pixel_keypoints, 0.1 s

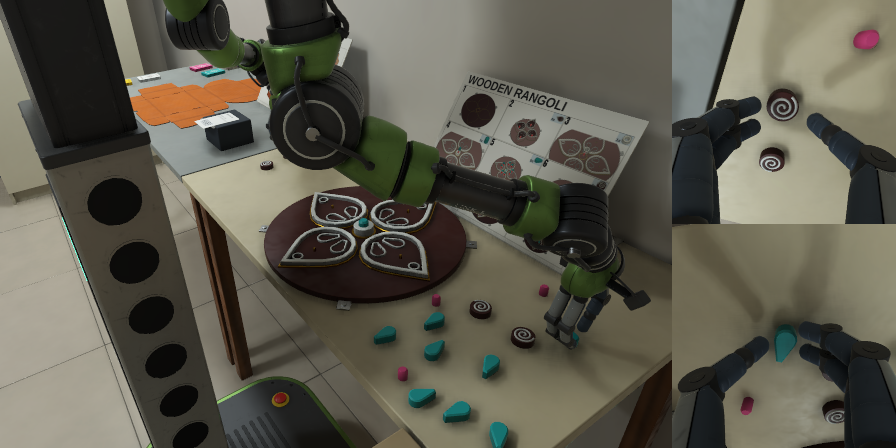R 369 163 777, 4 85 53, -85 31 -43, 27, tips 0 -23 145, 12 22 147, -12 21 146. L -135 -233 1417, 5 85 53, 82 27 -51, 42, tips 0 30 145, 12 -29 147, -12 -29 147. Base. Camera 598, -5 -85 -53

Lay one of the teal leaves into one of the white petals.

R751570507745652507724672505t500501500i500500500m500500500 L447314500461379499442373502t500500500i500499500m500500500 B500500500
